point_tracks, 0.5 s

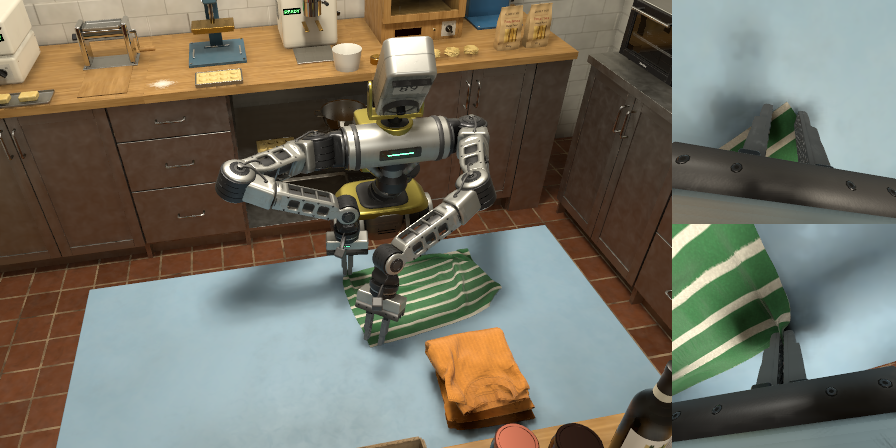R 32 127 1600, 2 78 62, -100 3 1, 3. L 94 276 1408, -14 93 34, -88 -27 39, 27. Base. Camera 1932, -2 -79 -62
0: (345.9, 235.3, 1.526)
1: (350.5, 268.5, 1.600)
2: (342.4, 268.7, 1.600)
10: (381.6, 292.4, 1.367)
11: (364.9, 332.8, 1.417)
12: (382.2, 339.4, 1.399)
base: (0.000, 0.000, 0.000)

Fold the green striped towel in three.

0: (345.9, 235.3, 1.525)
1: (350.8, 268.5, 1.600)
2: (342.1, 268.7, 1.600)
10: (381.2, 293.3, 1.369)
11: (365.0, 333.8, 1.418)
12: (381.2, 340.1, 1.401)
